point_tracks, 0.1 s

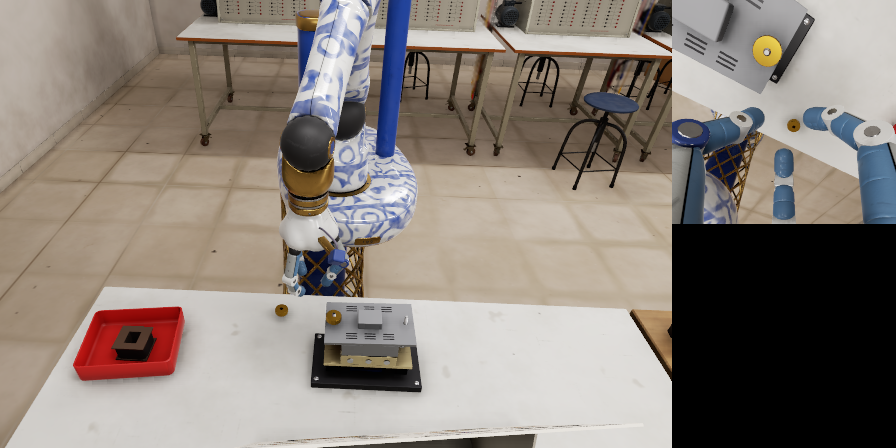R -45 92 787, -2 80 60, -100 -3 0, 39, tips 0 -27 146, 23 14 147, -24 14 147. Base. Camera 703, 3 -81 -59
0: (307.7, 220.2, 0.716)
1: (325.8, 278.1, 0.787)
2: (291.0, 277.1, 0.787)
3: (0.000, -0.027, 0.146)
4: (0.023, 0.014, 0.147)
5: (-0.024, 0.014, 0.147)
base: (0.000, 0.000, 0.000)

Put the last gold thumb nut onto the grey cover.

0: (294.8, 219.7, 0.745)
1: (312.3, 269.9, 0.828)
2: (281.3, 280.0, 0.806)
4: (0.024, 0.014, 0.147)
